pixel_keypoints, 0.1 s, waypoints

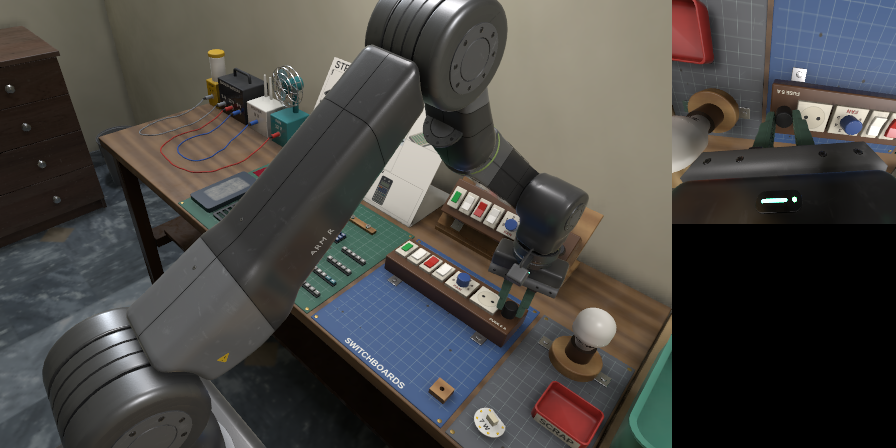R 317 147 817, -4 78 63, -84 -36 40, 24. Base. Camera 679, 4 -78 -63

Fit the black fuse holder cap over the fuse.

R694548500687631498658611502 B500500500
